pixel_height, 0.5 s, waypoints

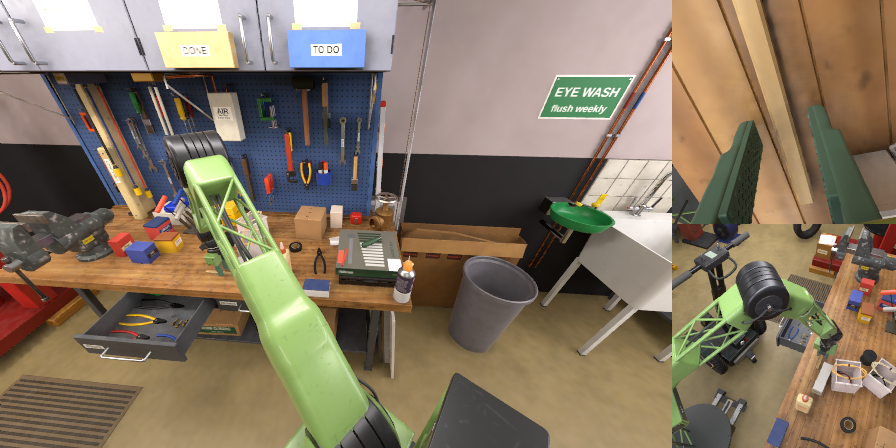R -525 788 801, 0 100 0, 12 0 99, 34. Camera 803, 0 54 84, 100 0 0

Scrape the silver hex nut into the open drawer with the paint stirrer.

R214263098500500500537
